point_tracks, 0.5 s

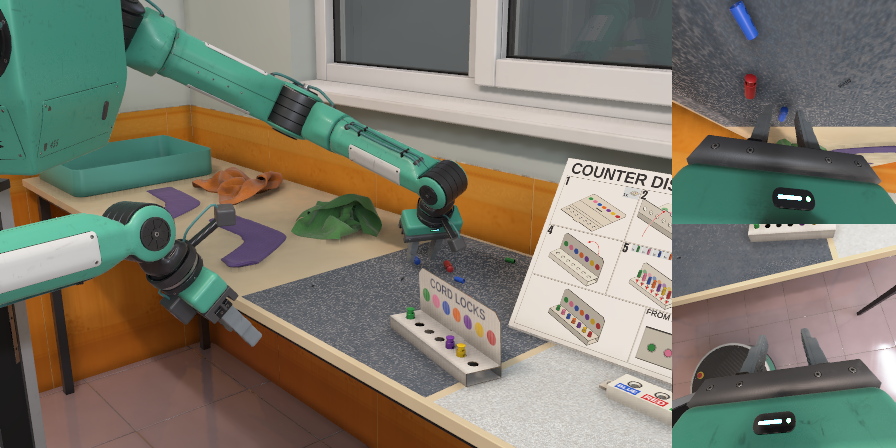R -130 140 1053, 52 63 58, 59 23 -77, 49. L 173 61 1575, -9 63 77, -98 9 -20, 33. Camera 552, -2 -96 -29
0: (182.8, 274.3, 0.983)
1: (226.5, 318.8, 1.080)
2: (252.0, 335.7, 1.026)
10: (432.0, 214.8, 1.483)
11: (408.1, 254.4, 1.570)
12: (433.2, 251.7, 1.581)

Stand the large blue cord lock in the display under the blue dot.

0: (182.7, 274.3, 0.983)
1: (226.4, 318.8, 1.079)
2: (252.0, 335.7, 1.026)
10: (430.3, 217.8, 1.495)
11: (407.8, 256.7, 1.582)
12: (430.9, 254.3, 1.592)
